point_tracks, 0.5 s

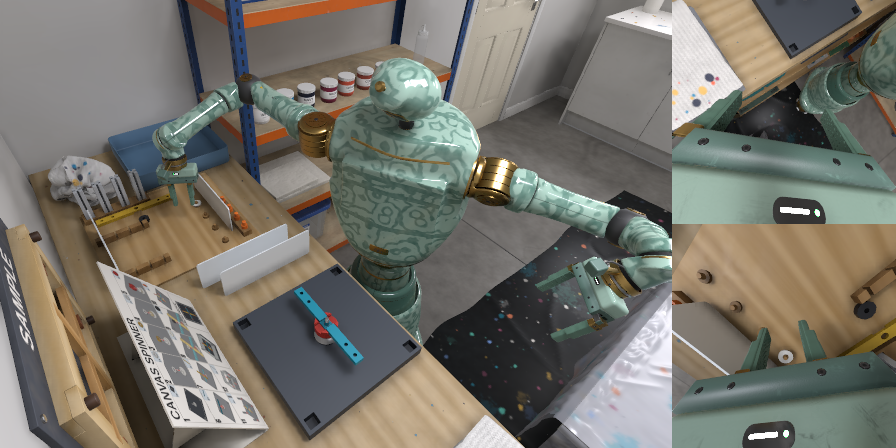R -482 -72 1273, -1 84 54, -99 7 -14, 40. L 434 172 809, -59 53 61, 13 -68 72, 110. Base. Camera 934, 4 -73 -68
0: (175.3, 165.4, 1.208)
1: (192.7, 199.6, 1.277)
2: (173.0, 200.8, 1.269)
10: (610.6, 282.5, 0.737)
11: (542.7, 283.2, 0.856)
12: (559.3, 337.3, 0.763)
base: (0.000, 0.000, 0.000)

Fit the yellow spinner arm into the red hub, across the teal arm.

0: (160.5, 157.3, 1.262)
1: (170.5, 193.4, 1.320)
2: (158.6, 186.4, 1.343)
10: (610.5, 282.4, 0.737)
11: (542.6, 283.1, 0.856)
12: (559.2, 337.2, 0.763)
